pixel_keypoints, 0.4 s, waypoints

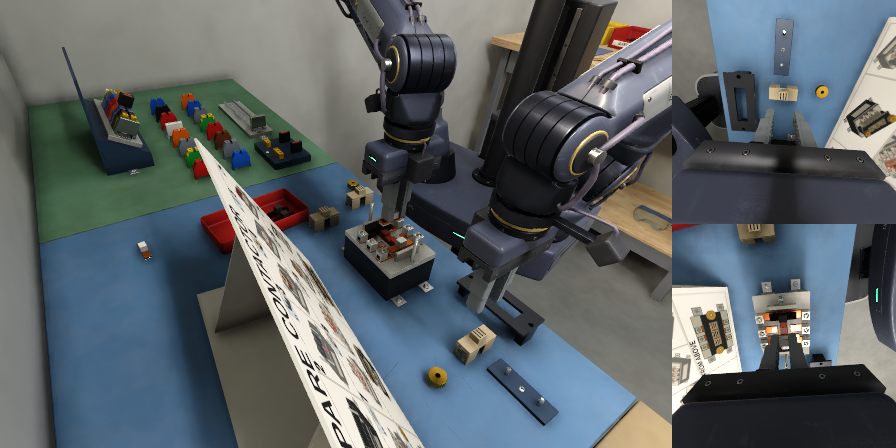R 92 -21 615, -5 79 61, 84 -30 46, 13. L 194 93 502, -5 79 61, -84 30 -46, 27. Camera 479, 5 -79 -61

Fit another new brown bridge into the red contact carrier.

R568396519549500518562492514 L679497500
